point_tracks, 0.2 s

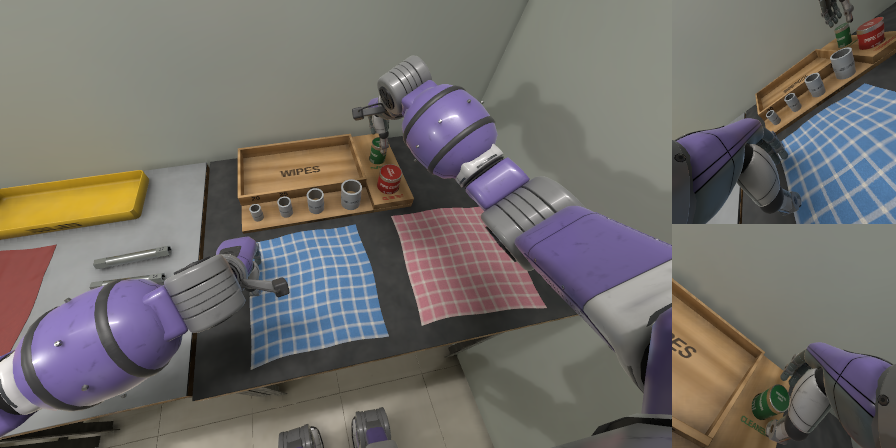R 107 -211 680, 13 53 84, -16 -83 54, 60, tips 14 10 124, 21 84 125, 4 84 125, -13 84 121. L -159 100 542, 0 56 83, 21 81 -54, 50, tips 15 -15 124, 21 -79 125, 4 -80 125, -12 -80 122. Base. Head -11 56. Camera 557, 0 -56 -83
0: (378.8, 92.8, 0.580)
1: (382.4, 148.6, 0.659)
2: (374.6, 127.4, 0.702)
3: (0.014, 0.010, 0.124)
4: (0.021, 0.084, 0.125)
5: (0.004, 0.084, 0.125)
6: (-0.013, 0.084, 0.121)
10: (236.3, 243.9, 0.442)
11: (255.5, 290.7, 0.523)
12: (253.5, 258.4, 0.561)
13: (0.015, -0.015, 0.124)
14: (0.021, -0.079, 0.125)
15: (0.004, -0.080, 0.125)
16: (-0.012, -0.080, 0.122)
base: (0.000, 0.000, 0.000)
head: (-0.200, 0.980)

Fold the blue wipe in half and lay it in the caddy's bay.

0: (378.4, 102.5, 0.551)
1: (381.1, 160.1, 0.630)
2: (372.7, 137.2, 0.674)
3: (0.015, 0.010, 0.125)
4: (0.021, 0.085, 0.125)
5: (0.004, 0.085, 0.125)
6: (-0.013, 0.085, 0.121)
10: (243.8, 247.8, 0.448)
11: (261.6, 293.4, 0.529)
12: (259.4, 261.2, 0.567)
13: (0.015, -0.014, 0.124)
